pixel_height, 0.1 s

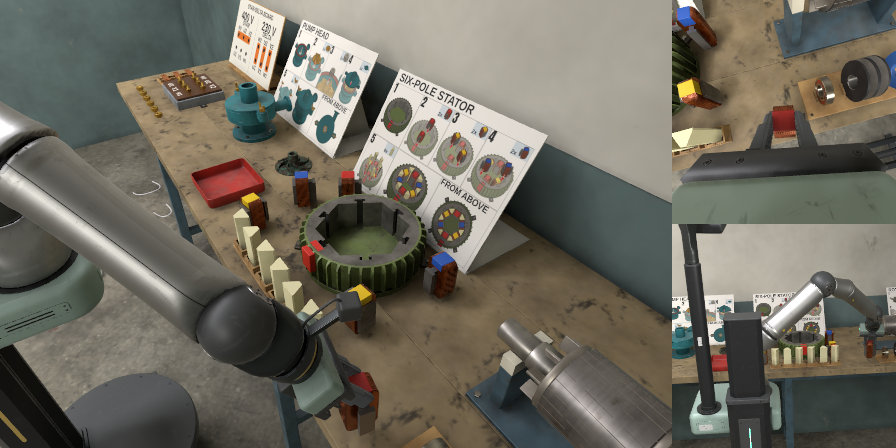R 11 535 339, 53 82 20, 35 0 -94, 30. Camera 656, -2 62 79, 100 3 0

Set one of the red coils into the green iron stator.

R354352171499517499470
